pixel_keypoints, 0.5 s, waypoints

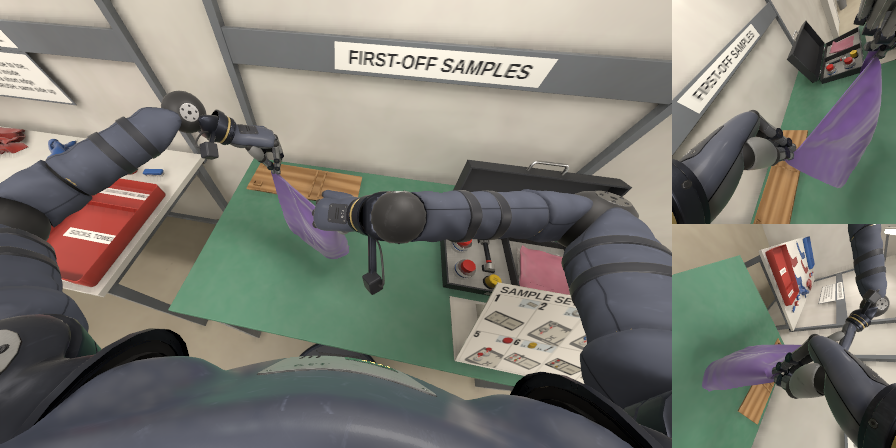R 0 -5 519, 10 2 99, -99 -14 10, 0, tips 17 43 124, 26 52 126, 5 39 120, -10 43 56, -22 42 51. L -164 -149 610, 13 49 86, -91 41 -10, 0, tips 17 -44 125, 26 -51 126, 6 -46 125, -10 -43 56, -22 -41 51. Base. Head 6 57. Camera 1639, 0 -54 -84

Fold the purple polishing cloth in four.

R490475506503497499495493502t501526487i493482491m499495497r499499500l500500500 L418358499434417499441413499t502468485i493519492m498513492r500500500l500500500 B500500500 E501500
